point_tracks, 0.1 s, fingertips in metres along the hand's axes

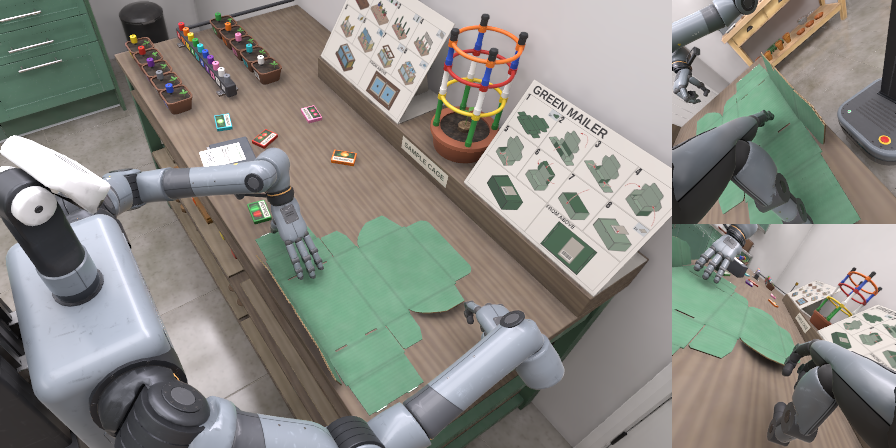R 301 235 1092, -7 45 89, -14 -89 44, 23, tips 17 20 107, 26 73 108, 6 44 75, -13 40 67. L -124 59 1267, -10 56 82, -54 -73 43, 96, tips 17 15 121, 33 -143 96, 6 -153 101, -22 -144 97. Base. Camera 1819, 2 -66 -75
0: (494.9, 316.3, 0.986)
1: (478.3, 342.3, 1.083)
2: (473.0, 322.8, 1.102)
3 thumb: (0.017, 0.020, 0.107)
4 index: (0.026, 0.073, 0.108)
5 middle: (0.006, 0.044, 0.075)
6 ring: (-0.013, 0.040, 0.067)
10: (286.2, 219.8, 1.168)
11: (273.8, 229.8, 1.292)
12: (297.1, 264.7, 1.242)
13 thumb: (0.017, 0.015, 0.121)
14 index: (0.033, -0.143, 0.096)
15 middle: (0.006, -0.153, 0.101)
16 ring: (-0.022, -0.144, 0.097)
base: (0.000, 0.000, 0.000)

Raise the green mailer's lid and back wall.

0: (495.0, 316.3, 0.986)
1: (478.4, 342.3, 1.083)
2: (473.1, 322.8, 1.102)
3 thumb: (0.018, 0.019, 0.107)
6 ring: (-0.013, 0.040, 0.066)
10: (280.1, 227.7, 1.185)
11: (269.1, 236.3, 1.310)
12: (290.4, 271.7, 1.260)
13 thumb: (0.017, 0.014, 0.121)
14 index: (0.033, -0.142, 0.097)
